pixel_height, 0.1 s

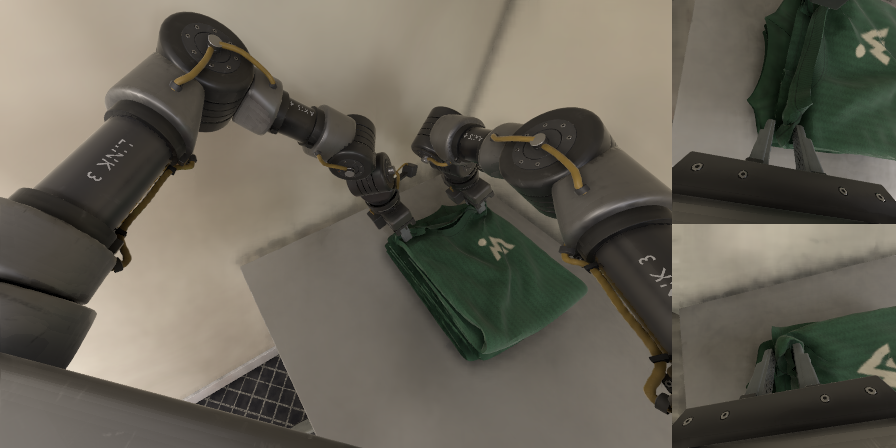R 355 539 518, 55 82 14, 43 -13 -89, 26. L 157 542 432, 45 89 7, 42 -14 -90, 26. Base. Head 12 50. Camera 634, 0 77 64, 100 0 0

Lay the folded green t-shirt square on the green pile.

R473203095500500501500 L401230092501500501500 B500500500
